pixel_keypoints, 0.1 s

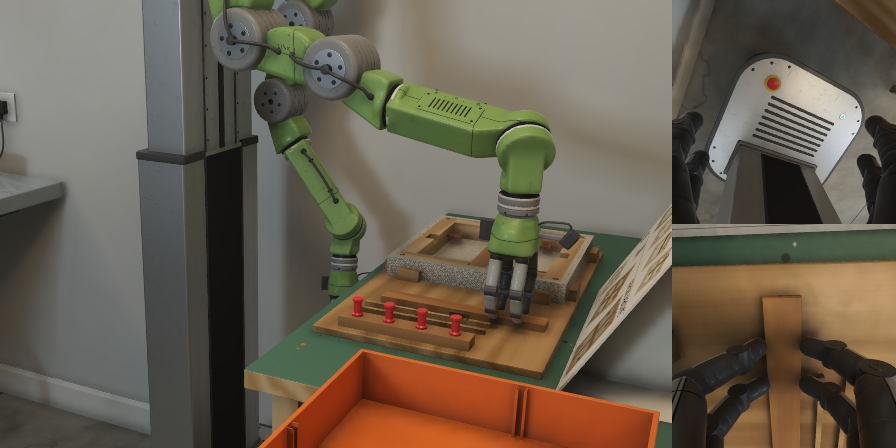R 260 127 1218, -2 96 28, -43 24 -87, 25, tips 18 -21 147, 18 20 147, -18 21 147, -18 -21 147. L 12 249 1807, -4 99 10, 2 10 -99, 126, tips 18 74 147, 18 -74 147, -18 -74 147, -18 74 147. Base. Camera 1308, 2 -96 -28

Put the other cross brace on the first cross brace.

R678512500673619497668631503t500505499i500493498m500494498r500507498 L507586500r500500500 B500500500
